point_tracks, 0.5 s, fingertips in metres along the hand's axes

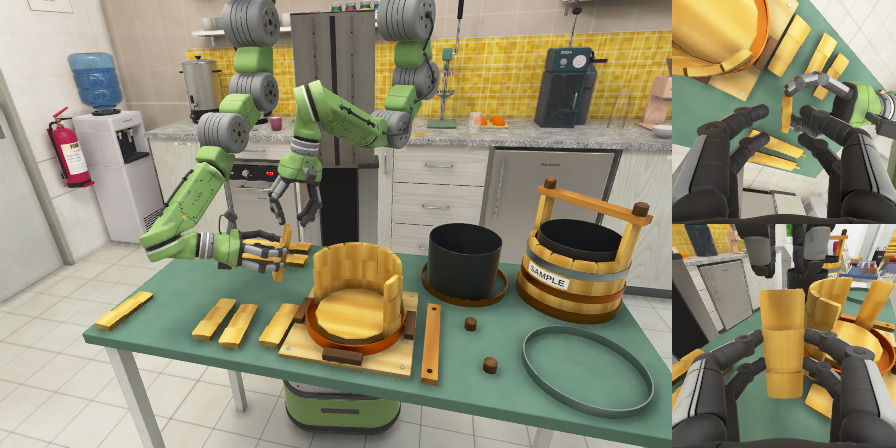R -133 65 892, 93 11 35, 28 40 -87, 39, tips 18 -28 146, 18 27 146, -18 27 146, -18 -28 146. L -101 -16 862, -21 91 35, -93 -8 -36, 33, tips 19 25 147, 18 -25 147, -18 -25 147, -18 25 147. Base. Camera 1370, -4 -90 -43
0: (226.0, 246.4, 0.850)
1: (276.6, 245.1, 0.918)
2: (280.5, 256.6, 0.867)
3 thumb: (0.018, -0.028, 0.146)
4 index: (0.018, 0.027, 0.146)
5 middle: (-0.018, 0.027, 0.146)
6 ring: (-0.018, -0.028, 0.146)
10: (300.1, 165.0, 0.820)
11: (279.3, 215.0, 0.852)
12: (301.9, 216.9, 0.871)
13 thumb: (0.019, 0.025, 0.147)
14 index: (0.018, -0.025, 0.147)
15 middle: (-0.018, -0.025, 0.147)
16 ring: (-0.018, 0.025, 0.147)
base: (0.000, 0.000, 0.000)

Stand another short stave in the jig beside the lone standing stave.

0: (227.4, 246.9, 0.851)
1: (278.6, 246.2, 0.911)
2: (281.4, 255.0, 0.873)
3 thumb: (0.018, -0.020, 0.144)
4 index: (0.018, 0.015, 0.143)
5 middle: (-0.018, 0.013, 0.143)
6 ring: (-0.018, -0.014, 0.143)
10: (299.6, 165.1, 0.821)
11: (278.5, 214.7, 0.854)
12: (301.4, 216.9, 0.872)
13 thumb: (0.019, 0.024, 0.147)
14 index: (0.018, -0.026, 0.147)
15 middle: (-0.018, -0.026, 0.147)
